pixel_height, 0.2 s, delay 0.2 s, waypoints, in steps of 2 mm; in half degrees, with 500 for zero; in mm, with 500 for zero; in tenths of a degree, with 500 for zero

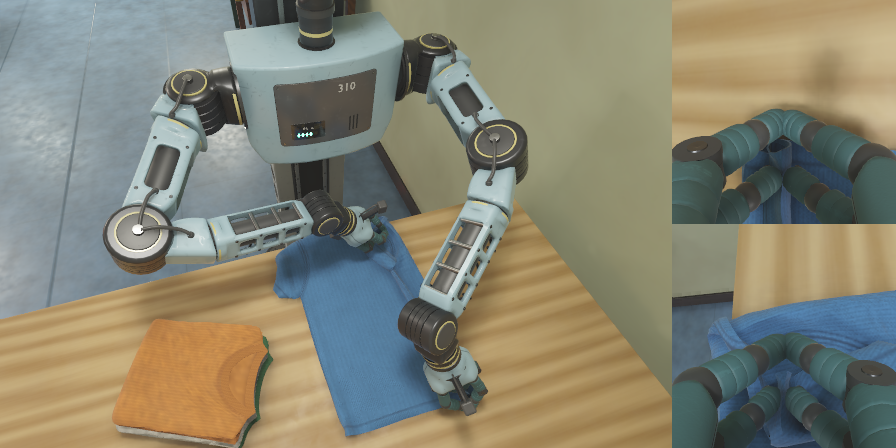R 104 719 511, 57 75 32, 30 17 -94, 0, tips 19 -4 131, 19 5 133, -19 7 132, -19 -8 133. L 242 731 160, 44 86 -25, -88 37 -28, 0, tips 19 4 131, 19 -5 133, -19 -8 129, -19 7 128. Base. Camera 1567, 1 80 60, 100 -1 0

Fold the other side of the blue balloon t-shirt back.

R375233423500500500500t500528481i500458465m500458466r500543466 L462394418500500500500t500473481i500541465m500533477r500469478 B500500500
